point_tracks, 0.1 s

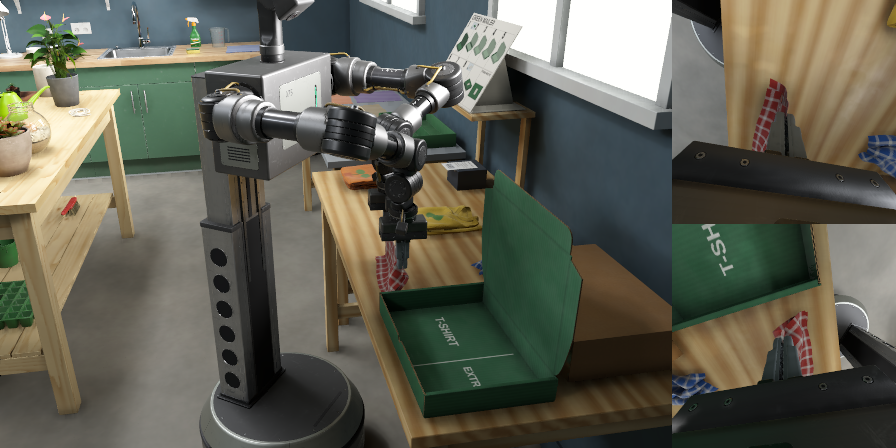R 164 97 1577, 2 91 41, -100 6 -8, 2. L 147 19 1755, 3 92 40, 99 -7 8, 2. Base. Camera 1658, -2 -91 -41
0: (402.0, 217.8, 1.529)
1: (405.3, 261.7, 1.578)
2: (396.7, 262.2, 1.577)
10: (388.3, 189.4, 1.707)
11: (392.0, 229.7, 1.756)
12: (384.1, 230.2, 1.754)
base: (0.000, 0.000, 0.000)

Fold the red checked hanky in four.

0: (401.6, 207.4, 1.519)
1: (405.6, 251.9, 1.568)
2: (395.5, 252.5, 1.566)
10: (387.5, 179.9, 1.697)
11: (390.8, 220.7, 1.746)
12: (383.6, 221.1, 1.745)
